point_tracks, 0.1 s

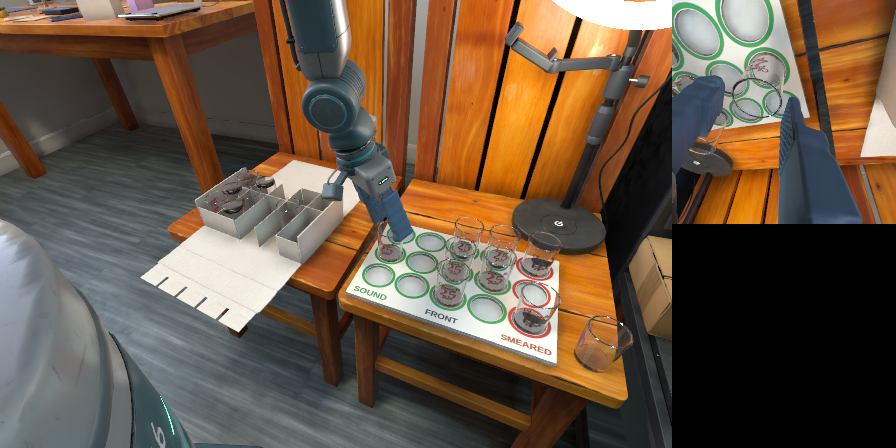R 82 -15 647, 34 63 70, -50 -51 70, 56. Base. Camera 901, -7 -78 -62
0: (360.9, 166.0, 0.564)
1: (392.2, 225.3, 0.621)
2: (367.8, 204.9, 0.674)
base: (0.000, 0.000, 0.000)

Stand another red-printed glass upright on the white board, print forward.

0: (337.6, 149.3, 0.558)
1: (369.0, 212.8, 0.614)
2: (349.5, 191.4, 0.668)
